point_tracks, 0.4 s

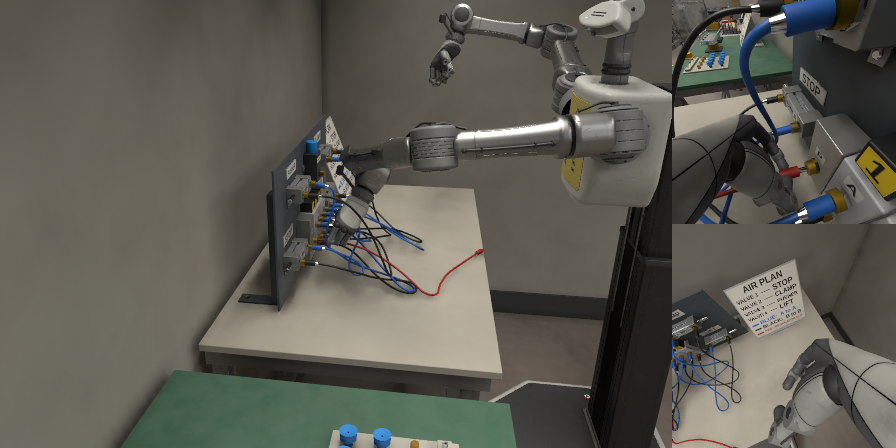R 359 -479 1985, 0 89 -45, -51 39 77, 12, tips 16 31 122, 18 71 124, 7 47 80, -11 43 71. L -20 51 1637, -46 71 53, 16 -52 84, 0, tips 18 -38 121, 20 -60 123, 7 -49 68, -11 -46 60. Base. Camera 759, 0 -93 -37
0: (438.6, 53.3, 2.039)
1: (444.7, 77.9, 1.973)
2: (438.5, 83.4, 1.997)
3: (0.016, 0.031, 0.122)
4: (0.018, 0.071, 0.124)
5: (0.007, 0.047, 0.080)
6: (-0.011, 0.043, 0.071)
10: (348.2, 210.2, 1.574)
11: (328.3, 239.5, 1.645)
12: (327.0, 243.5, 1.628)
13: (0.018, -0.038, 0.121)
14: (0.020, -0.060, 0.123)
15: (0.007, -0.049, 0.068)
16: (-0.011, -0.046, 0.060)
base: (0.000, 0.000, 0.000)

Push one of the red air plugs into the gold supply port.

0: (438.5, 53.4, 2.039)
1: (444.6, 78.0, 1.973)
2: (438.4, 83.4, 1.997)
3: (0.016, 0.030, 0.122)
5: (0.007, 0.047, 0.081)
10: (346.3, 210.7, 1.575)
11: (326.6, 239.9, 1.647)
12: (325.3, 243.9, 1.631)
13: (0.021, -0.065, 0.109)
14: (0.025, -0.035, 0.106)
15: (0.007, -0.048, 0.067)
